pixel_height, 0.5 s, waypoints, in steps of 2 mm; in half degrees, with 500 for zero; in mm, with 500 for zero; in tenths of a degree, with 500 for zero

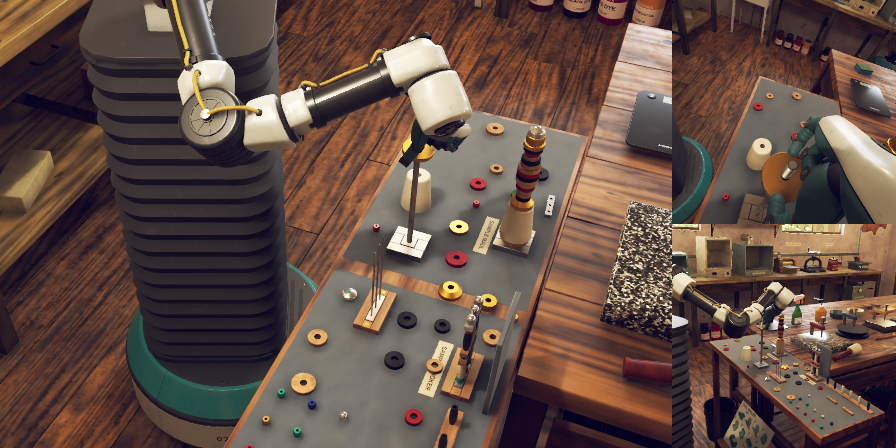R 140 822 1074, -27 95 17, 53 0 85, 28, tips 17 18 108, 16 77 108, 6 45 62, -10 42 56, -22 42 51. Base. Camera 1895, 1 67 74, 100 -1 0

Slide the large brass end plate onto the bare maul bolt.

R410216466500500500485t500512496i502488496m500500500r500499501l501500500 B500500500
